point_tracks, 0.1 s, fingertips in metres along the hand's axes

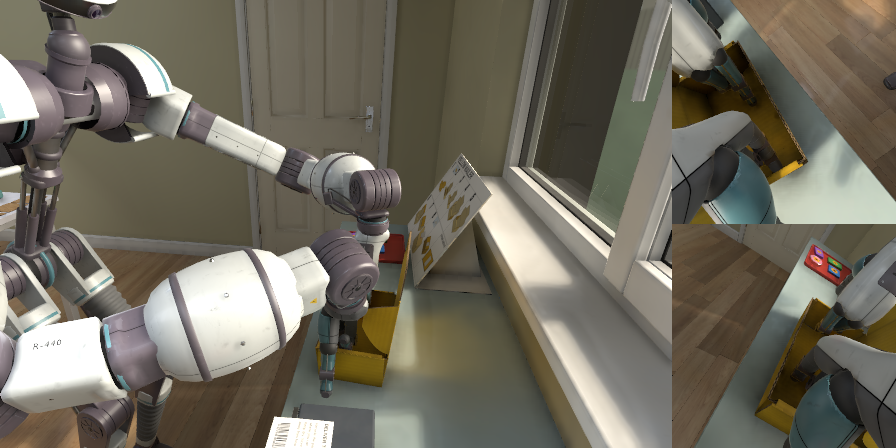R 1 255 726, -6 98 19, 23 -18 96, 87, tips 22 -14 152, 21 133 151, 9 55 93. L 59 146 920, 10 53 84, 16 -84 51, 47, tips 21 -12 153, 21 -104 154, 8 -54 93. Base. Camera 1346, 1 -92 -39
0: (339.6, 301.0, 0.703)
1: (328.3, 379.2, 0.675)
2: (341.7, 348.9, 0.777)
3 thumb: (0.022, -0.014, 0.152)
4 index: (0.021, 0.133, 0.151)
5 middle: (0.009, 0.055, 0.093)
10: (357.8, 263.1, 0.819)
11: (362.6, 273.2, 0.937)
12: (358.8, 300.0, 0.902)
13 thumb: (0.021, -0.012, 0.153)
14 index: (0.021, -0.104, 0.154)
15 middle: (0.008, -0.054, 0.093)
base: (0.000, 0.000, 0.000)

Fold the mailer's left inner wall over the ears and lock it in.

0: (339.8, 308.7, 0.711)
1: (326.9, 386.8, 0.676)
2: (340.6, 358.1, 0.781)
3 thumb: (0.021, -0.013, 0.152)
4 index: (0.024, 0.144, 0.146)
5 middle: (0.009, 0.052, 0.091)
10: (360.0, 263.0, 0.825)
11: (363.4, 277.1, 0.939)
12: (360.6, 297.7, 0.911)
14 index: (0.023, -0.092, 0.154)
